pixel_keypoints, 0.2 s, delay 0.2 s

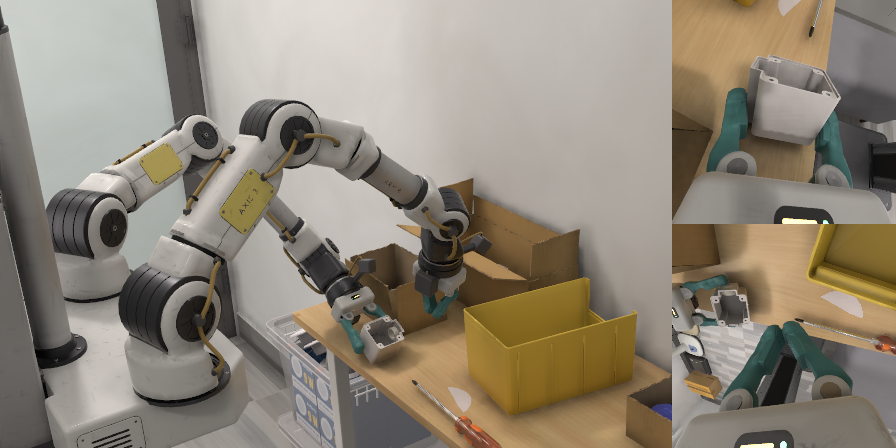R 161 135 1708, -2 77 64, 77 42 -49, 0. L 71 200 1854, 53 71 -45, -82 30 -49, 65. Camera 939, -8 -92 -39

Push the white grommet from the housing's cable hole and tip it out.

R594570528573632532580645532 L503592500522679501556657499
